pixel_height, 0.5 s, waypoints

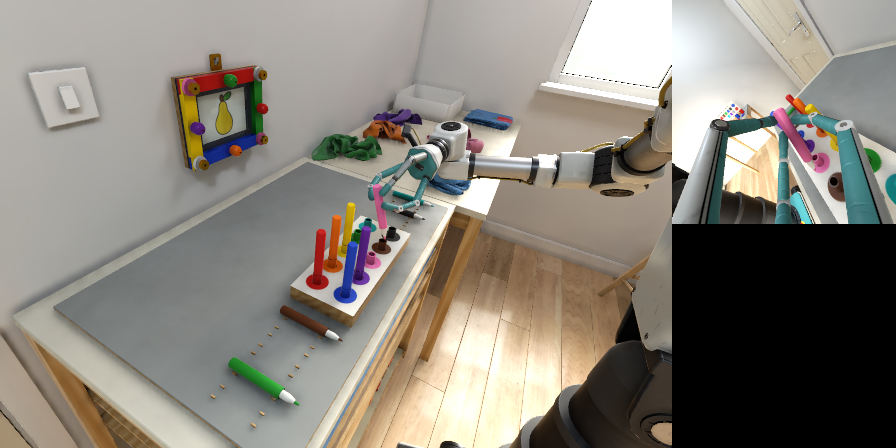R 123 340 616, -64 21 -74, -8 94 34, 21, tips 0 -17 199, 16 9 199, -14 7 198. Base. Camera 529, 5 56 83, 100 -9 0

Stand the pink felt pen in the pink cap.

R385203192501494536485t500501500i495497498m504499499 B500499500
